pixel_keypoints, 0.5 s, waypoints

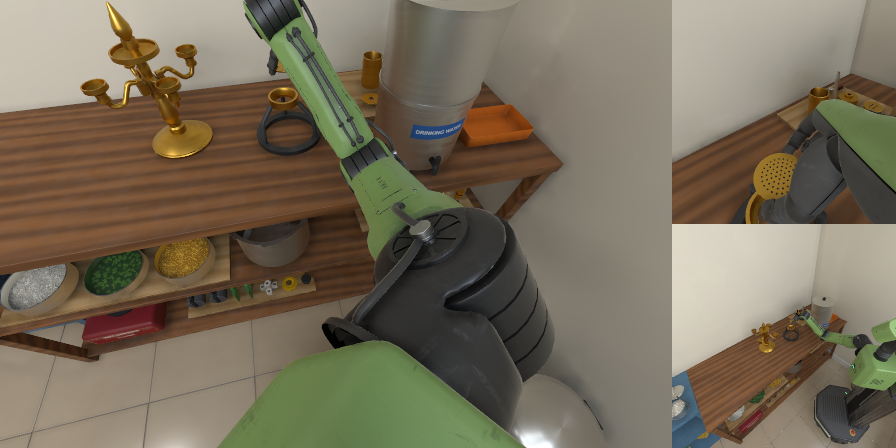R -116 -364 629, -43 16 89, 67 -61 43, 35, tips 15 12 124, 15 80 125, 6 44 64, -11 42 58. Base. Camera 508, 0 -56 -83

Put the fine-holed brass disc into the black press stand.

R461217525439281526451270515t501508499i501493499m500500500r500500500 B500500500
